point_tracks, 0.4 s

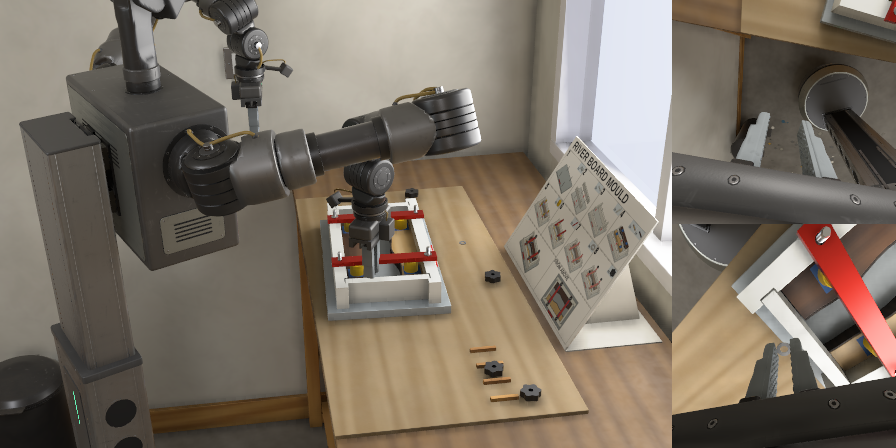R 70 89 1825, 4 89 45, 39 -43 81, 15. L -191 -224 2151, 3 89 46, 5 45 -89, 32. Base. Camera 1904, -4 -89 -45
0: (369.0, 213.9, 1.771)
1: (367.2, 272.2, 1.810)
2: (373.5, 263.9, 1.839)
10: (249.5, 78.2, 2.096)
11: (253.2, 131.5, 2.127)
12: (253.8, 123.5, 2.174)
base: (0.000, 0.000, 0.000)

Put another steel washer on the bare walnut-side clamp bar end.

0: (342.6, 184.0, 1.817)
1: (342.7, 239.7, 1.863)
2: (346.5, 235.4, 1.879)
10: (249.4, 78.2, 2.097)
11: (253.1, 131.5, 2.128)
12: (253.7, 123.4, 2.175)
